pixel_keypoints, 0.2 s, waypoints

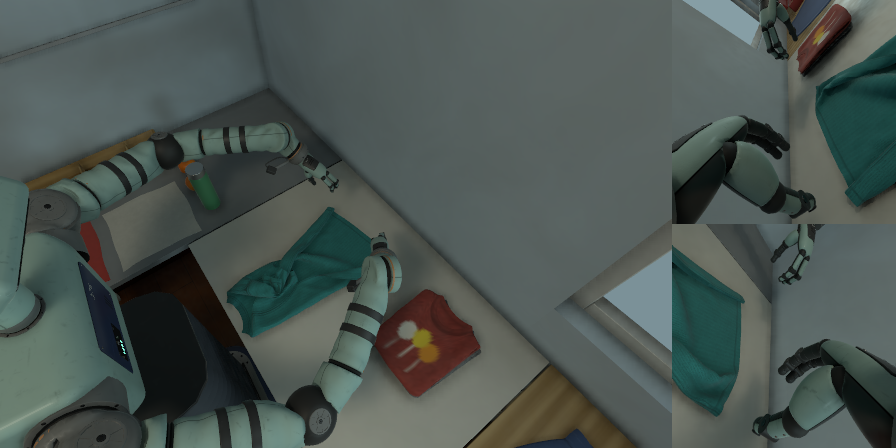R 124 84 931, 31 37 87, -10 -90 42, 52, tips 12 7 105, 18 72 105, 4 72 105. L -39 -116 1073, 22 44 87, -87 -31 38, 52, tips 13 -7 105, 18 -71 105, 3 -72 105. Base. Camera 980, -3 -56 -83

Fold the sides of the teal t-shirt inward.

R535530516549574512543531516t500500500i500500500m500500500 L475413514475441514498452511t500500500i500500500m500500500 B500500500
